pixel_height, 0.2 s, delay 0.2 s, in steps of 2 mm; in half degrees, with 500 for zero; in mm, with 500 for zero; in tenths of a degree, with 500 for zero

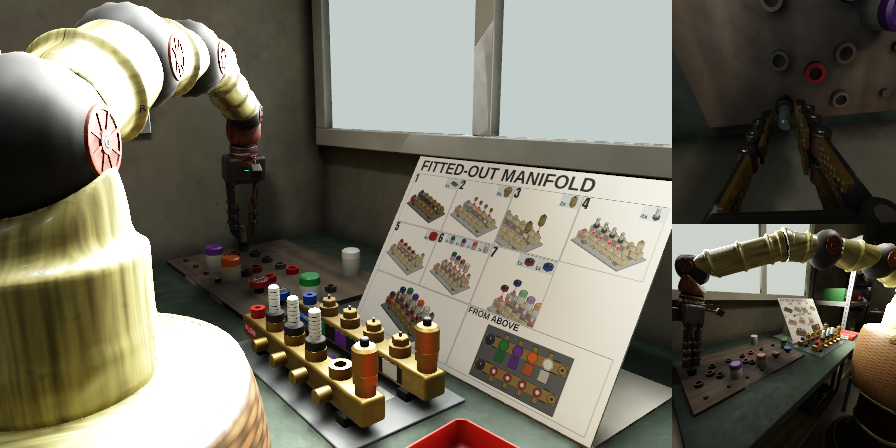R -233 296 1285, -10 98 16, -86 0 -50, 27. Base. Camera 1215, -1 22 97, 100 3 0

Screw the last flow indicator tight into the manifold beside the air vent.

R242226460500500500480 B500500500
